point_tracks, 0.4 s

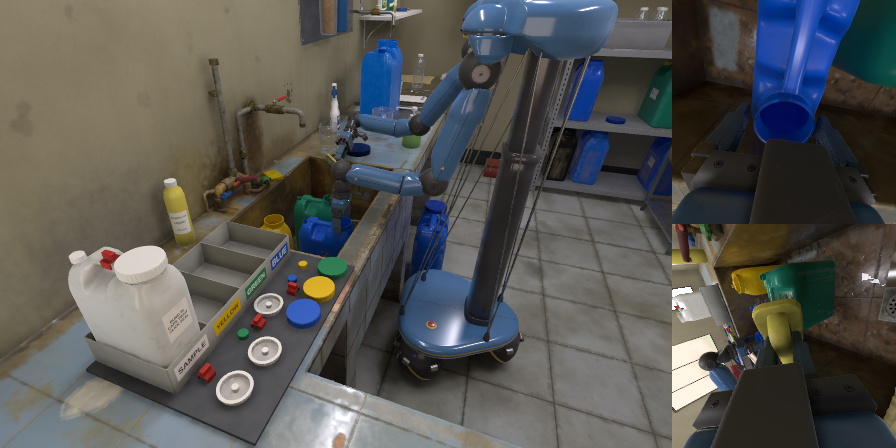R 12 -301 1727, -36 89 -29, 21 37 90, 24. L 23 1 1436, 1 85 53, 35 -50 79, 94. Base. Camera 1039, -1 -85 -53
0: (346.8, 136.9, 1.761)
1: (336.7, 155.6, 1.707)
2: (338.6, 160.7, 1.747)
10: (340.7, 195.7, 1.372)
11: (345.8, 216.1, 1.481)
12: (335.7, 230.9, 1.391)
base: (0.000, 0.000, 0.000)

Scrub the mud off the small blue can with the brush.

0: (346.8, 136.8, 1.761)
1: (336.9, 156.1, 1.711)
2: (338.4, 160.1, 1.742)
10: (340.5, 196.7, 1.375)
11: (343.7, 219.8, 1.465)
12: (337.7, 228.7, 1.411)
